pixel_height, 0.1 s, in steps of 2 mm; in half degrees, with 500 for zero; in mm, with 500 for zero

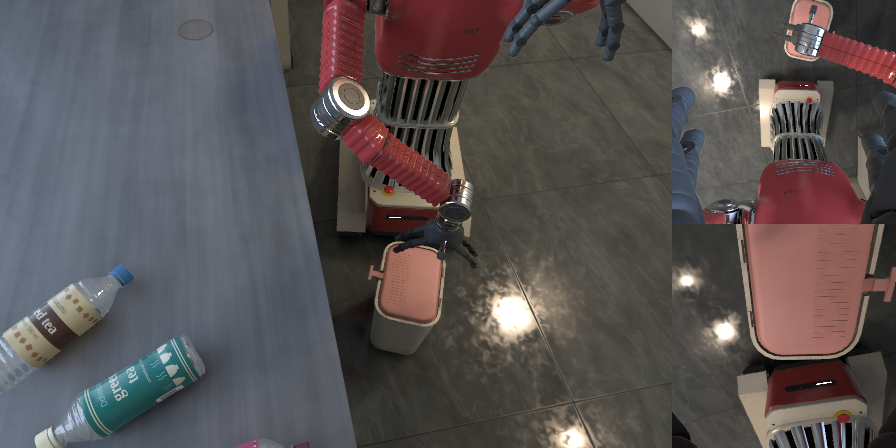R 295 1049 621, 0 100 0, -98 0 21, 126, tips 19 -100 127, 18 101 130, -18 100 130, -18 -102 129. L 367 434 646, 0 100 0, -100 0 3, 126, tips 18 74 147, 18 -74 147, -18 -74 147, -18 74 147. Camera 1479, 3 83 56, 100 -3 0

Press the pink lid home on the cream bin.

done
